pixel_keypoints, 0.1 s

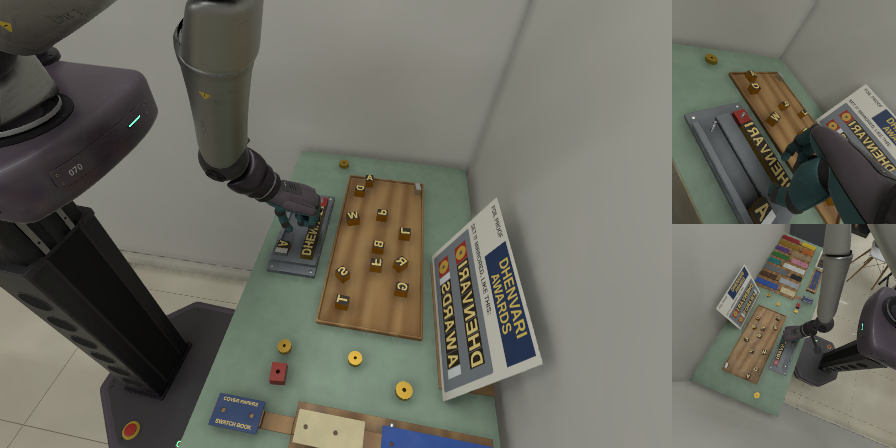R -73 1 730, 0 68 73, 96 -20 19, 21, tips 15 22 124, 15 73 125, 6 43 73, -10 41 63, -22 40 57. Base. Camera 610, 1 -68 -73

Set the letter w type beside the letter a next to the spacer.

R478421518474492511487481521t500500500i500500500m500501501r500500501l500500501
